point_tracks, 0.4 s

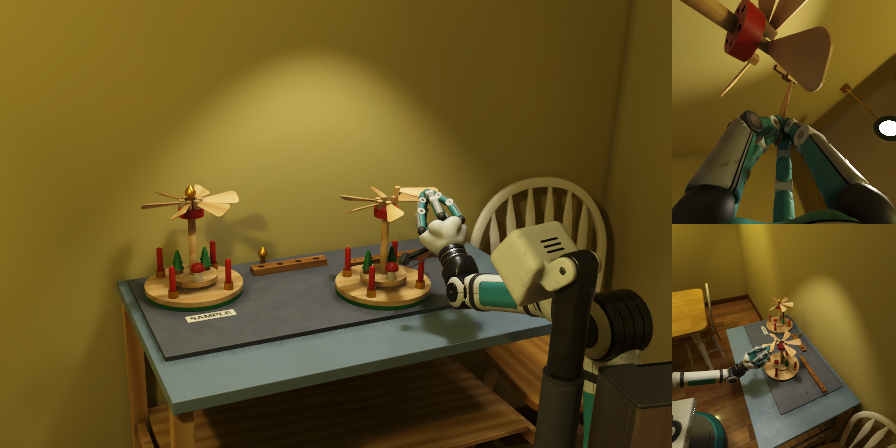R 204 -57 1720, -26 -77 58, 48 -62 -62, 5, tips 0 -13 146, 6 -2 149, 5 9 148, -5 7 147, -12 -5 146. Base. Camera 772, 2 -95 -33
0: (445.2, 239.8, 1.650)
1: (423.8, 201.0, 1.727)
2: (430.1, 193.7, 1.712)
3: (0.000, -0.013, 0.146)
4: (0.006, -0.002, 0.149)
5: (0.005, 0.009, 0.148)
6: (-0.005, 0.007, 0.147)
7: (-0.012, -0.005, 0.146)
base: (0.000, 0.000, 0.000)

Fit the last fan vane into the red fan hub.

0: (440.7, 244.0, 1.680)
1: (422.2, 203.8, 1.755)
2: (426.9, 198.4, 1.742)
3: (0.000, -0.004, 0.140)
4: (-0.012, 0.004, 0.137)
5: (-0.005, -0.006, 0.136)
6: (0.005, -0.007, 0.136)
7: (0.001, 0.002, 0.138)
